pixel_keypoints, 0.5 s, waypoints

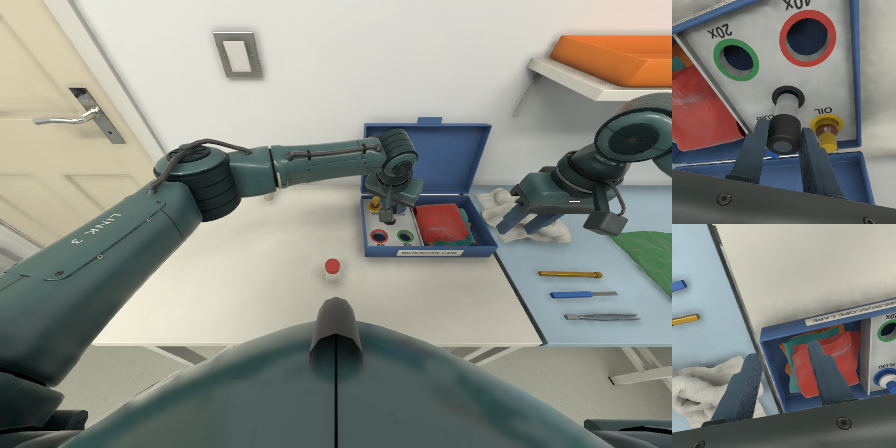R 349 6 434, -1 56 83, -100 -1 -1, 44. L 144 -46 577, 21 36 91, -86 -38 34, 29. Base. Head 0 48. Camera 488, 0 -67 -74

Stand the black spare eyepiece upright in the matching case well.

R734437499696503501663503500 L556439513547471508562480513 B500499500 E499500
